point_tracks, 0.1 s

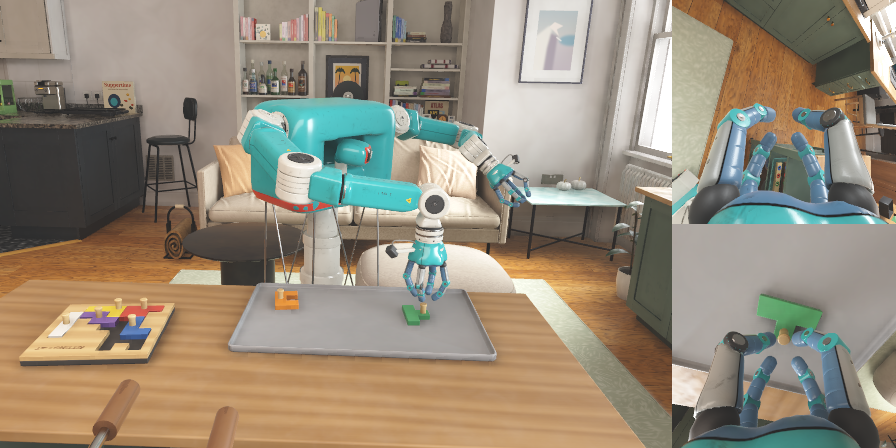R 200 156 1186, -2 96 27, 47 -23 85, 29, tips 0 -21 123, 21 0 123, 0 22 123, -21 0 123. L 566 -76 1610, 63 75 -22, 62 -65 -43, 30, tips 0 22 123, 22 0 123, 0 -21 123, -21 0 123. Base. Camera 533, 2 -96 -27
0: (427.6, 241.5, 1.153)
1: (420.5, 296.2, 1.165)
2: (427.6, 288.7, 1.207)
3: (0.000, -0.021, 0.123)
4: (0.021, 0.000, 0.123)
5: (0.000, 0.022, 0.123)
6: (-0.021, 0.000, 0.123)
10: (493.3, 169.5, 1.636)
11: (527.0, 192.4, 1.599)
12: (514.4, 203.4, 1.620)
13: (0.000, 0.022, 0.123)
14: (0.022, 0.000, 0.123)
15: (0.000, -0.021, 0.123)
16: (-0.021, 0.000, 0.123)
base: (0.000, 0.000, 0.000)

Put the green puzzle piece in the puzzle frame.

0: (427.2, 242.4, 1.154)
1: (420.1, 297.1, 1.166)
2: (427.2, 289.6, 1.208)
10: (493.3, 169.4, 1.636)
11: (527.0, 192.4, 1.599)
12: (514.4, 203.3, 1.620)
